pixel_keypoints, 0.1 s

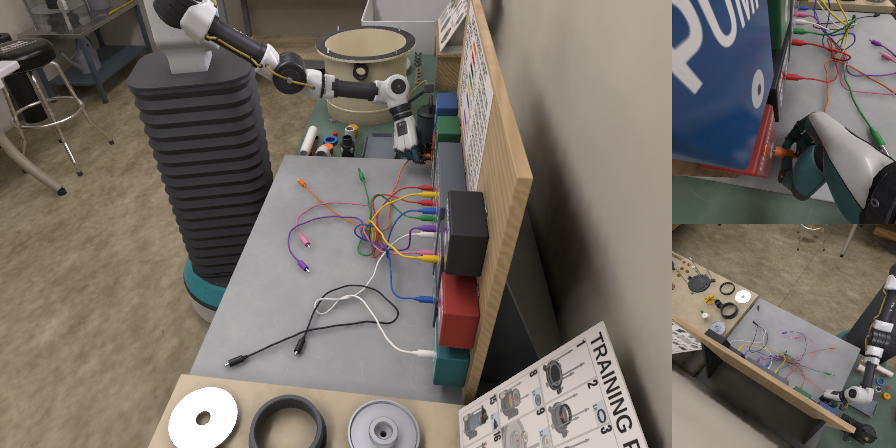R 266 -194 1390, 59 59 55, -29 79 -54, 0, tips 12 36 105, 18 57 108, 7 45 63, -10 43 55, -22 42 51. Base. Camera 1583, -5 -77 -64

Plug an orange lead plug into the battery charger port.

R570357497592397495591401499t508520488i505480487m500500500r500500500l500500500 B500500500
